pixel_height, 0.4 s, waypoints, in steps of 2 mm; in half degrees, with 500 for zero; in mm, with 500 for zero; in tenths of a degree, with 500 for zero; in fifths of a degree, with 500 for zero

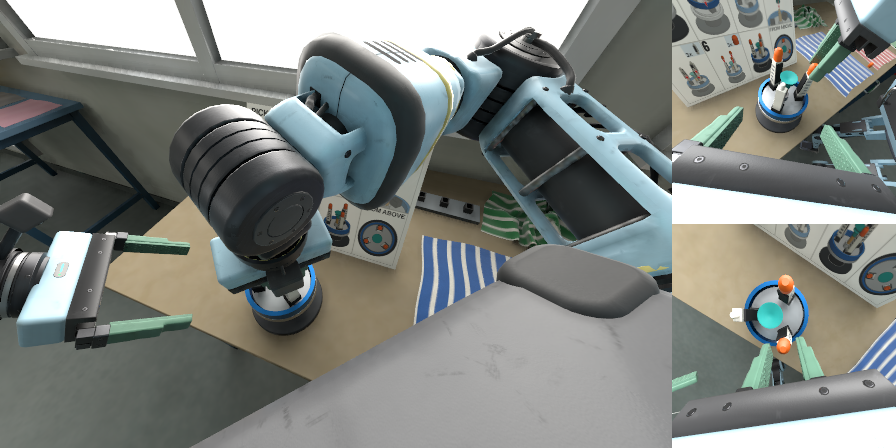R -74 296 152, -10 98 19, 91 1 42, 34. L -218 290 139, 72 62 32, 41 0 -91, 108. Base. Head -25 50. Camera 1279, 0 77 64, 100 0 0

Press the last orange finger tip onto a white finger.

R280263509500500500505 L178280494 B500500500 E500500
